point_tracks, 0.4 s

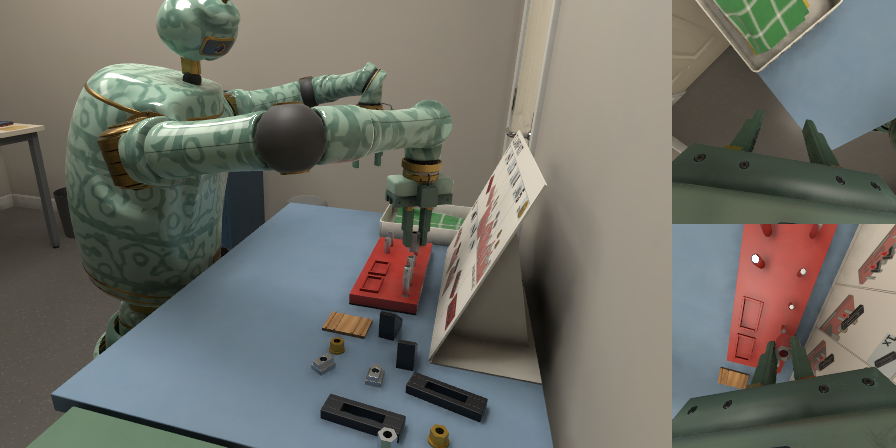R 148 28 867, -2 93 36, 97 -7 24, 19. L 83 -165 1241, -2 94 35, -91 13 -39, 55. Base. Camera 430, 2 -93 -36
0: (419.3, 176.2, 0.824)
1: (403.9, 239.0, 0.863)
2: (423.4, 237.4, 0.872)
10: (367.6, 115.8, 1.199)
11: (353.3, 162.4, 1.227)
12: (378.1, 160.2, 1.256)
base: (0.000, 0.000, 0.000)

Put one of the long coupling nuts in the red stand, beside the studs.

0: (418.9, 183.4, 0.829)
1: (408.5, 245.1, 0.870)
2: (418.3, 244.3, 0.875)
